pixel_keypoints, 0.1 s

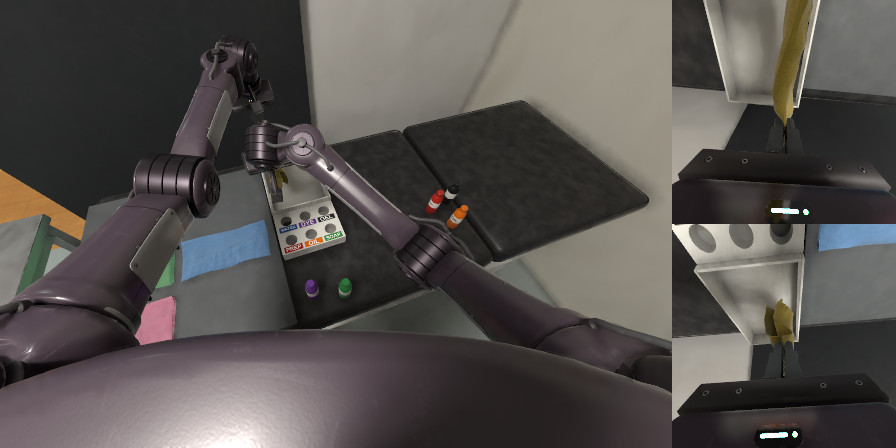R -168 -156 641, -20 -8 98, -95 28 -17, 2. L -234 -312 734, -8 30 95, -94 28 -17, 3. Base. Camera 664, 0 -52 -85

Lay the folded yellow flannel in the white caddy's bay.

R435408532440417525435419528 L414308527419356521429353523 B500500500
